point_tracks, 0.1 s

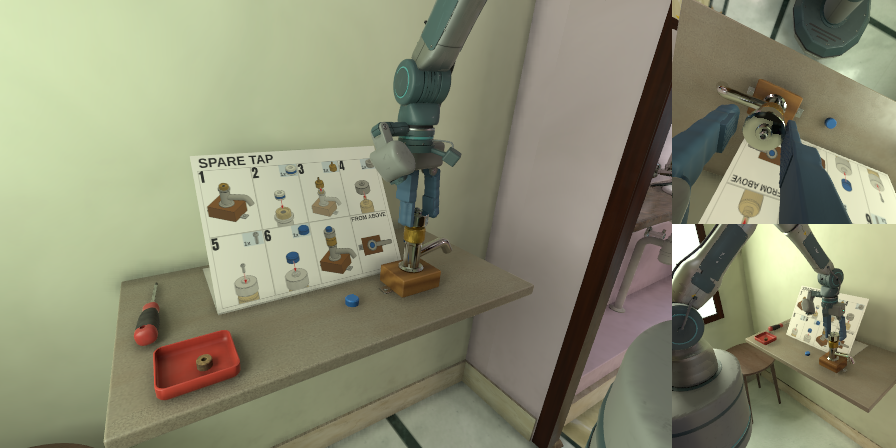R 142 -10 674, -2 94 35, -82 19 -55, 55. Base. Camera 381, 2 -93 -36
0: (413.0, 156.8, 0.632)
1: (419.9, 214.4, 0.694)
2: (393.4, 221.3, 0.654)
base: (0.000, 0.000, 0.000)

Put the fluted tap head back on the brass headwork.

0: (413.4, 156.7, 0.631)
1: (421.0, 214.1, 0.695)
2: (392.6, 221.4, 0.652)
